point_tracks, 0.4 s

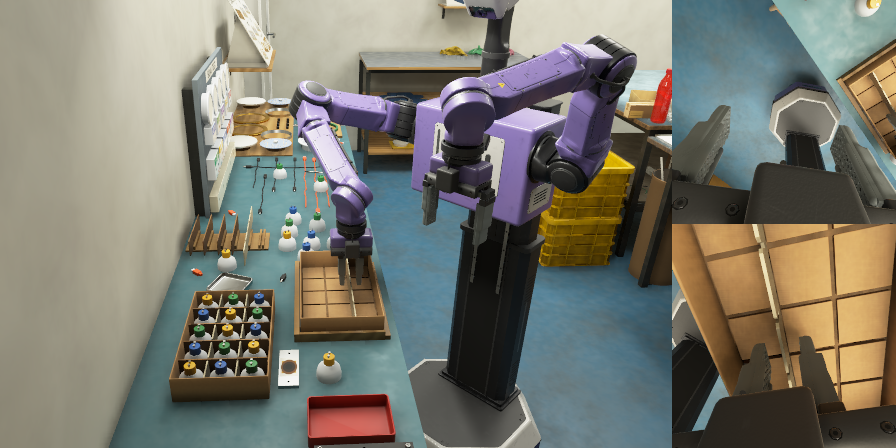R 34 129 1364, -1 90 44, -100 2 -6, 29. L 204 4 995, -1 90 44, -70 -32 64, 94. Base. Camera 778, 1 -90 -44
0: (350.2, 232.1, 1.312)
1: (359.5, 276.9, 1.366)
2: (339.1, 277.4, 1.363)
10: (460.2, 159.7, 0.942)
11: (426.5, 215.1, 1.031)
12: (481.5, 236.2, 0.959)
base: (0.000, 0.000, 0.000)

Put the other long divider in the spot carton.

0: (329.1, 201.9, 1.334)
1: (339.0, 247.1, 1.388)
2: (318.9, 247.5, 1.385)
10: (460.3, 159.5, 0.942)
11: (426.6, 214.9, 1.032)
12: (481.6, 236.0, 0.959)
